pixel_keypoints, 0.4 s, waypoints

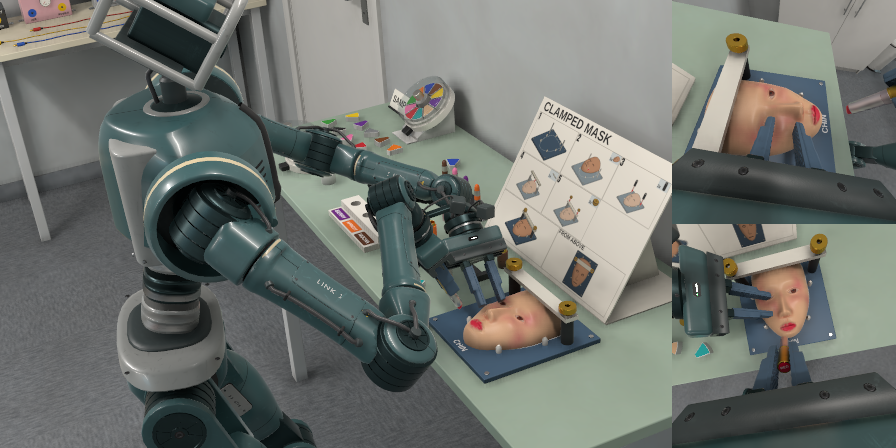R 189 102 1650, 49 68 55, 39 39 -83, 15. L 274 130 1735, 30 91 -30, -95 25 -20, 26. Base. Camera 1024, -11 -88 -47

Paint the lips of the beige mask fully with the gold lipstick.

R589526505616592501622600509 L629519501638617501665606502 B500500500
